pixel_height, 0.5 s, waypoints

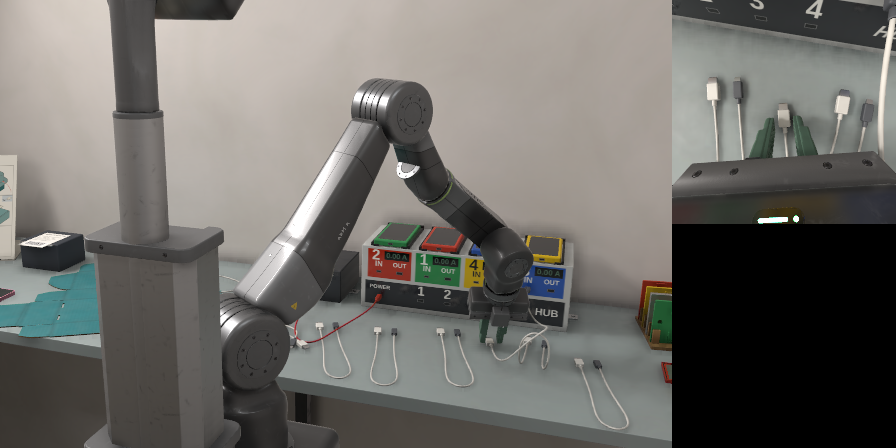R 324 617 1376, 1 91 42, 100 0 -4, 23. Base. Camera 641, 0 27 96, 100 -1 0

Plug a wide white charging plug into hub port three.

R490338015500500500477 B500500500
